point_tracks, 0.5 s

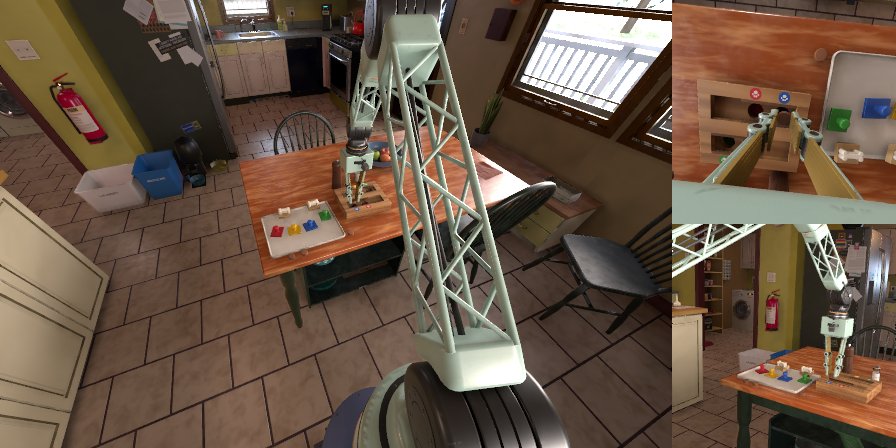R 84 -129 1172, 0 71 70, -95 22 -23, 25. Camera 838, 0 -70 -71
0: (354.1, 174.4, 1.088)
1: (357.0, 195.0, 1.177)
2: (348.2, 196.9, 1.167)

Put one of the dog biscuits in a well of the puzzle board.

0: (354.4, 175.5, 1.094)
1: (357.3, 195.7, 1.184)
2: (348.8, 197.6, 1.174)
